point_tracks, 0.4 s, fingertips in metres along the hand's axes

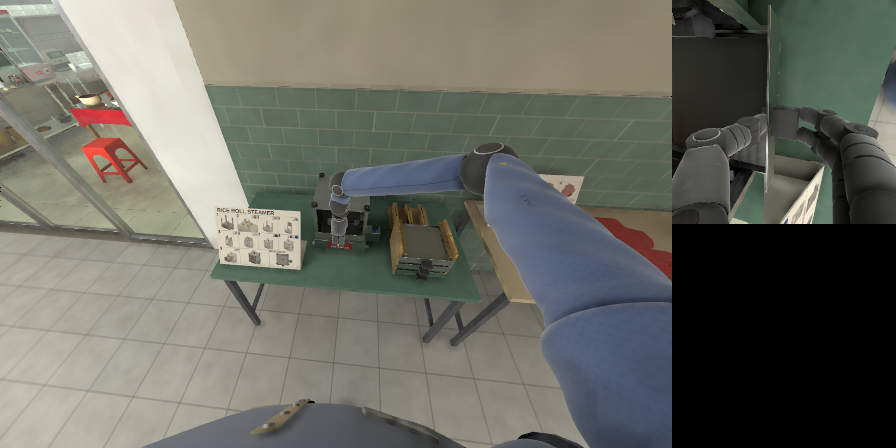R 16 66 1076, 1 53 85, -10 85 -52, 35, tips 0 -30 176, 15 27 178, -15 27 177. Base. Camera 974, 0 -70 -72
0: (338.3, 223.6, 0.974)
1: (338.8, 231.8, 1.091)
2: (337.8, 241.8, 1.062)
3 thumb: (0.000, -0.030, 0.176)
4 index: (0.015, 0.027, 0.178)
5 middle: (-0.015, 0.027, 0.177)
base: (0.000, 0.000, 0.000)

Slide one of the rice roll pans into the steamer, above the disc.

0: (338.1, 223.3, 0.976)
1: (338.6, 232.7, 1.089)
2: (337.8, 239.9, 1.068)
3 thumb: (0.000, -0.009, 0.169)
4 index: (0.015, 0.012, 0.173)
5 middle: (-0.015, 0.011, 0.172)
